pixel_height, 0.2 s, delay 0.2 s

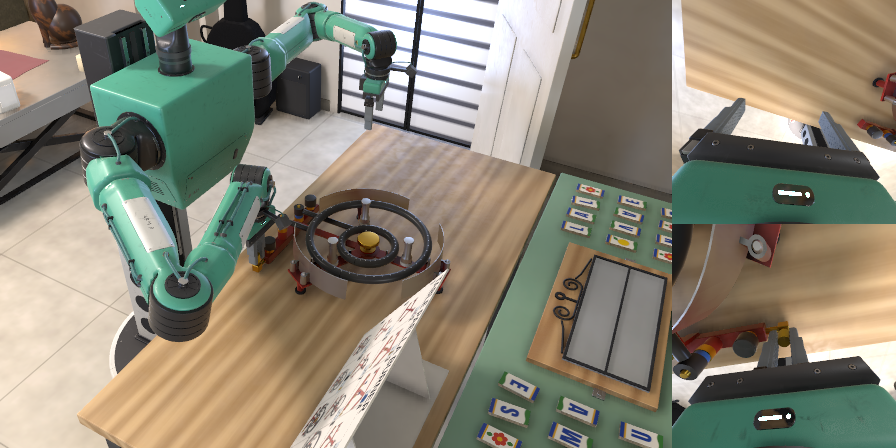R -158 956 1082, 0 100 -2, -47 -1 -88, 17. L 132 834 1555, 0 100 0, -31 0 -95, 110. Base. Camera 1006, 2 62 78, 100 -3 0

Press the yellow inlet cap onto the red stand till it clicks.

R256257043500500500483 L373115172 B500500500
